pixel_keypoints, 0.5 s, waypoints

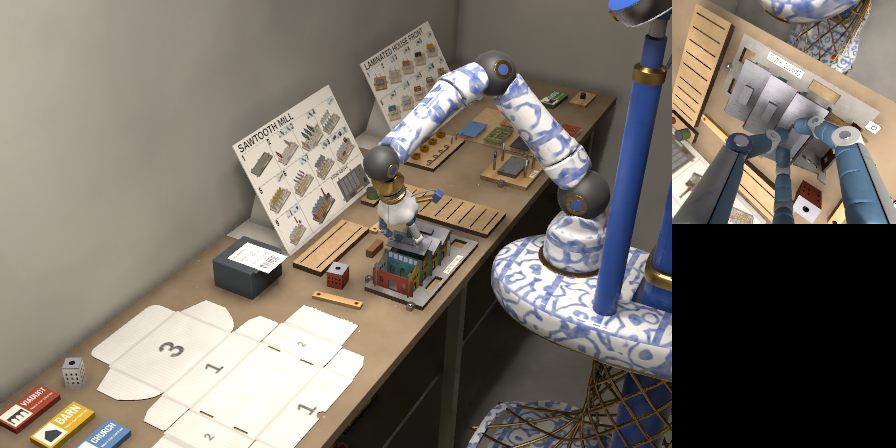R 166 26 1986, 29 60 75, -47 77 -43, 16, tips 0 -3 144, 20 10 146, -20 10 146. Base. Camera 1180, -1 -85 -53

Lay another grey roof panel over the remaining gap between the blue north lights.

R560470502574513500570524503t500504498i485495494m514496494 B500500500
